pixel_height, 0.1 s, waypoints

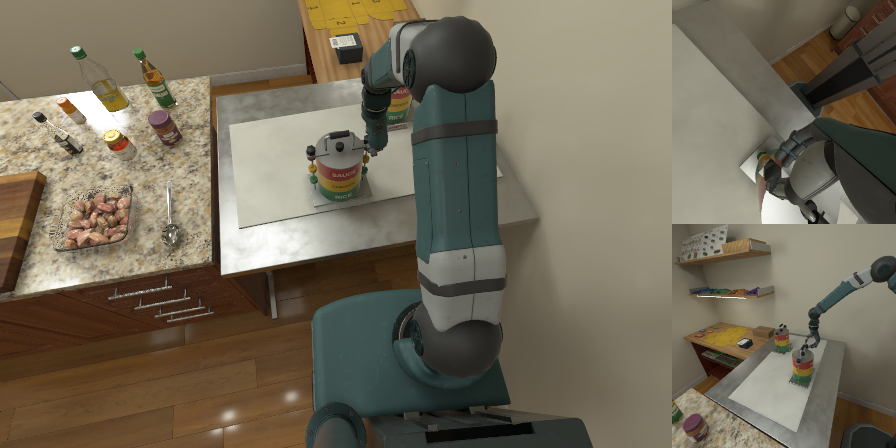R 100 690 648, -17 80 58, 23 60 -77, 26, tips 15 27 124, 23 68 125, 7 68 125. Base. Head -4 62. Camera 934, 0 88 47, 100 0 0

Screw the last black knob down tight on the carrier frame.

R370136244500471500501t500500500i500500500m500500500 B500500500 E504496
